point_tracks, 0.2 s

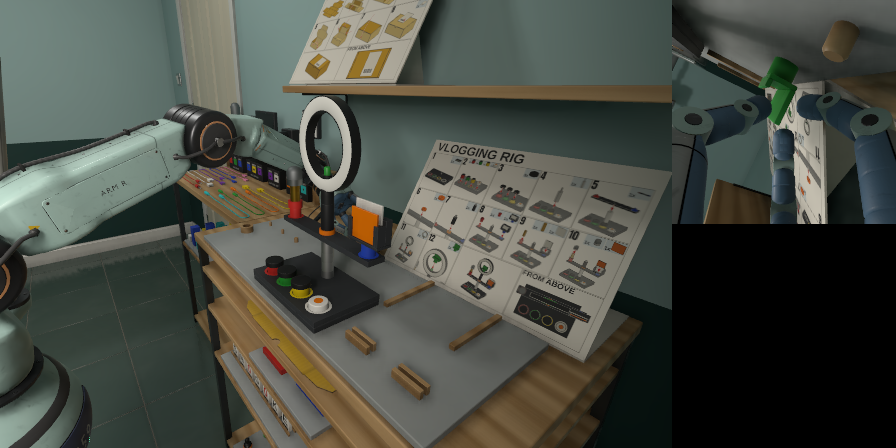R 57 21 835, 51 71 -47, 80 -20 56, 23, tips 0 -19 146, 17 10 147, -17 10 147. Base. Camera 1195, 1 -94 -35
0: (333.3, 196.9, 0.892)
1: (352.5, 234.1, 0.823)
2: (366.7, 230.0, 0.848)
3: (0.000, -0.019, 0.146)
4: (0.017, 0.010, 0.147)
5: (-0.017, 0.010, 0.147)
base: (0.000, 0.000, 0.000)

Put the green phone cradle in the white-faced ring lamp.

0: (335.8, 200.1, 0.887)
1: (357.1, 237.3, 0.821)
2: (368.0, 234.1, 0.840)
3: (0.000, -0.016, 0.147)
4: (0.012, 0.008, 0.147)
5: (-0.012, 0.008, 0.147)
